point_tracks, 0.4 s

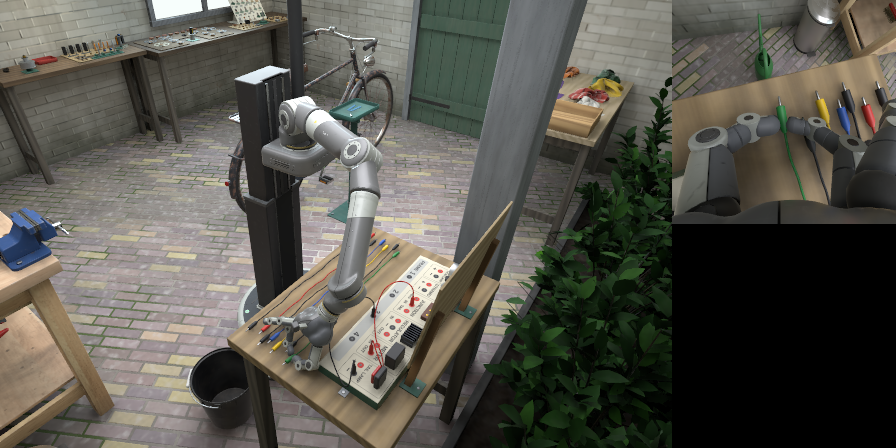R -126 377 1231, -56 76 34, -52 -64 57, 7, tips 0 -17 157, 30 124 157, 0 13 160, -30 124 157. Base. Camera 1039, 1 -81 -59
0: (313.7, 327.6, 1.190)
1: (292.8, 360.0, 1.223)
2: (288.5, 352.3, 1.238)
3: (0.000, -0.017, 0.157)
4: (0.030, 0.124, 0.157)
5: (0.000, 0.013, 0.160)
6: (-0.030, 0.124, 0.157)
base: (0.000, 0.000, 0.000)

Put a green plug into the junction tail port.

0: (315.4, 321.4, 1.184)
1: (293.9, 353.2, 1.219)
2: (290.6, 347.5, 1.230)
3: (0.000, -0.014, 0.155)
4: (0.030, 0.113, 0.166)
5: (0.000, 0.006, 0.156)
6: (-0.030, 0.114, 0.166)
